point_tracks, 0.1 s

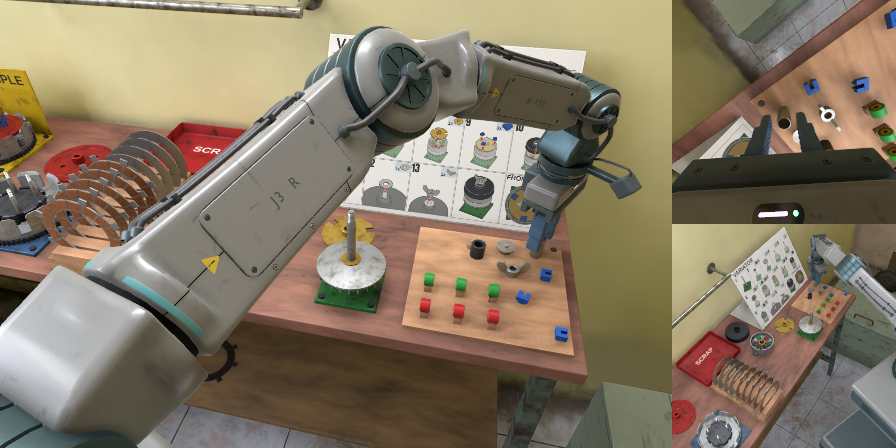R 321 20 803, 2 76 64, -69 47 -54, 31. Camera 578, -2 -77 -64
0: (559.9, 172.2, 0.726)
1: (547.5, 227.8, 0.817)
2: (531.8, 243.8, 0.789)

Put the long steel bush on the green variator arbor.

0: (557.7, 177.6, 0.731)
1: (546.1, 232.2, 0.822)
2: (530.4, 248.3, 0.794)
